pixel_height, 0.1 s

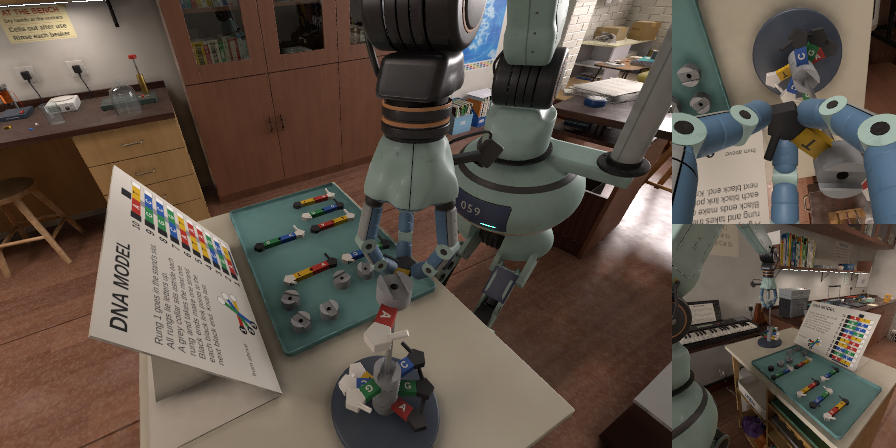R 66 261 275, 0 100 -7, -19 -7 -98, 19, tips 0 -17 146, 16 9 147, -14 9 146. Base. Camera 520, -3 60 80, 100 5 0

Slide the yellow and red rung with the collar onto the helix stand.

R401274234500500500485t501511495i481489489m512496494
